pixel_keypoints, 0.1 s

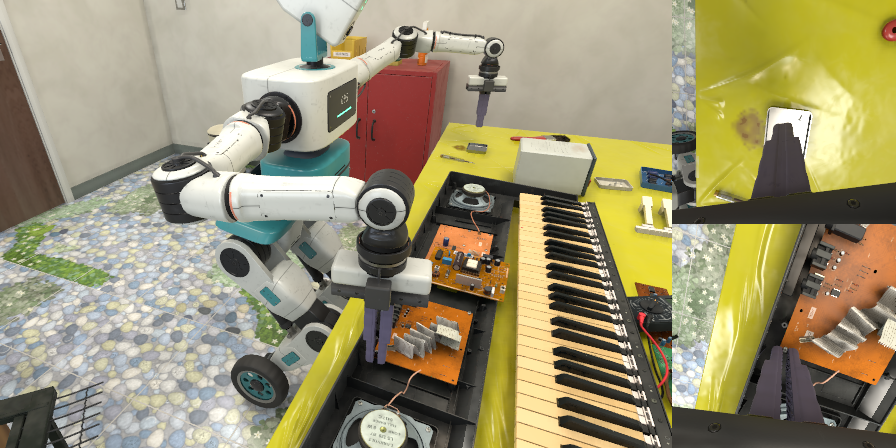R 62 195 618, 0 87 50, 98 10 -19, 6. L 530 -372 1498, 0 87 50, 99 6 -10, 0. Base. Camera 516, 0 -87 -50

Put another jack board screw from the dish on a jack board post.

R540594501530681509544693495 L647299500 B500500500
